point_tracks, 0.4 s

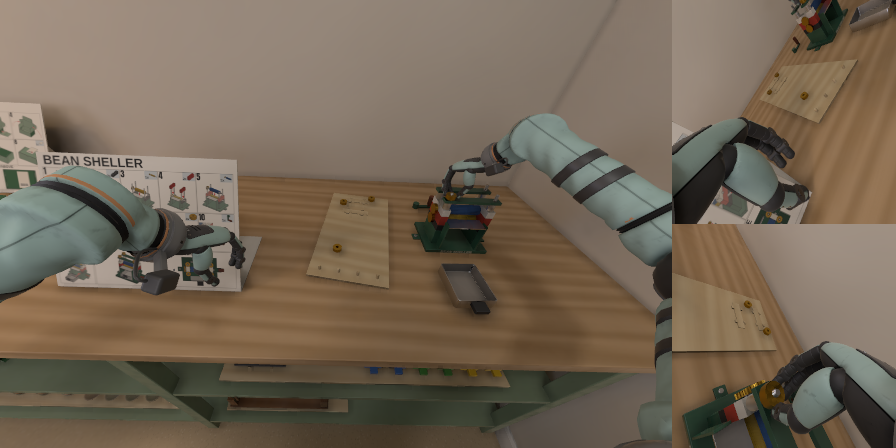R 303 -77 589, -4 77 63, -44 -58 68, 9, tips 5 29 102, 19 54 105, 5 48 104. L -189 79 386, -4 77 63, -44 55 -71, 30, tips 12 -18 105, 20 -61 105, 5 -61 105. Base. Camera 475, 4 -77 -63
0: (471.2, 147.9, 0.513)
1: (456.3, 196.1, 0.579)
2: (447.2, 190.5, 0.599)
3: (0.005, 0.029, 0.102)
4: (0.019, 0.054, 0.105)
5: (0.005, 0.048, 0.104)
10: (200.7, 213.2, 0.310)
11: (212.0, 280.5, 0.368)
12: (235.2, 259.9, 0.403)
13: (0.012, -0.018, 0.105)
14: (0.020, -0.061, 0.105)
15: (0.005, -0.061, 0.105)
base: (0.000, 0.000, 0.000)

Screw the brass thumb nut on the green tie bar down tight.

0: (470.8, 147.4, 0.512)
1: (456.8, 196.3, 0.576)
2: (446.2, 189.8, 0.599)
3: (0.004, 0.025, 0.102)
4: (0.019, 0.056, 0.105)
5: (0.004, 0.051, 0.103)
10: (198.9, 213.6, 0.309)
11: (210.8, 281.0, 0.367)
12: (234.0, 260.3, 0.402)
13: (0.012, -0.019, 0.105)
15: (0.005, -0.060, 0.105)
